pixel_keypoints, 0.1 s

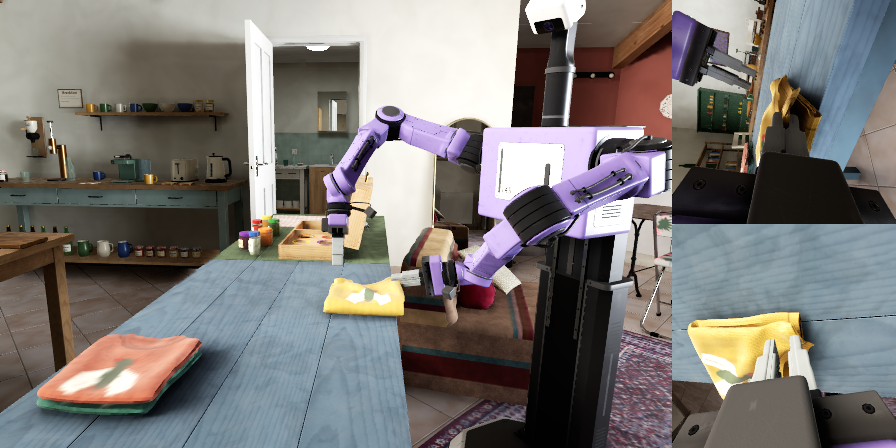R 5 99 1196, -2 100 -7, 8 7 99, 15. L 159 147 1172, -96 15 25, 20 96 20, 4. Base. Camera 1197, 0 -98 -19

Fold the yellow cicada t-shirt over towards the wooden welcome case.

R500477466499546481500543481 L605574500560590501558573499 B500500500
